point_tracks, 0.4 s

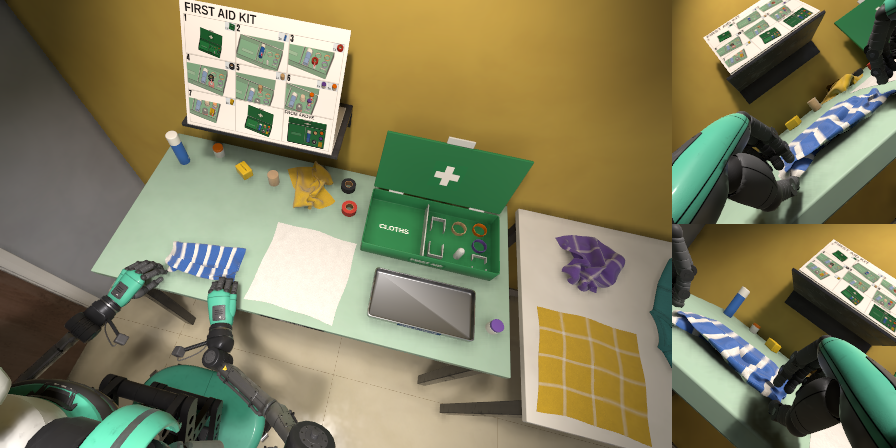R -340 194 1002, -12 -25 96, -4 -96 -26, 15, tips 15 32 124, 21 61 125, 4 62 125, -13 62 121, -27 64 109. L -530 157 1012, 34 -15 93, -43 85 30, 15, tips 15 -32 124, 21 -62 126, 4 -61 125, -12 -62 122, -28 -64 109. Base. Camera 1019, 5 -48 -87
0: (212.0, 307.9, 0.887)
1: (222.1, 293.3, 1.006)
2: (220.6, 282.6, 0.997)
3: (0.015, 0.032, 0.124)
4: (0.021, 0.061, 0.125)
5: (0.004, 0.062, 0.125)
6: (-0.013, 0.062, 0.121)
7: (-0.027, 0.064, 0.109)
10: (122.8, 288.0, 0.901)
11: (158.1, 279.4, 1.017)
12: (161.2, 270.1, 1.007)
13: (0.015, -0.032, 0.124)
14: (0.021, -0.062, 0.126)
15: (0.004, -0.061, 0.125)
16: (-0.012, -0.062, 0.122)
17: (-0.028, -0.064, 0.109)
base: (0.000, 0.000, 0.000)

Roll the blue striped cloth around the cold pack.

0: (209.6, 310.6, 0.868)
1: (220.3, 296.3, 0.988)
2: (218.8, 285.3, 0.980)
6: (-0.012, 0.061, 0.121)
10: (116.1, 289.0, 0.883)
11: (152.2, 281.2, 1.000)
12: (155.7, 271.6, 0.991)
16: (-0.013, -0.063, 0.122)
17: (-0.027, -0.064, 0.109)
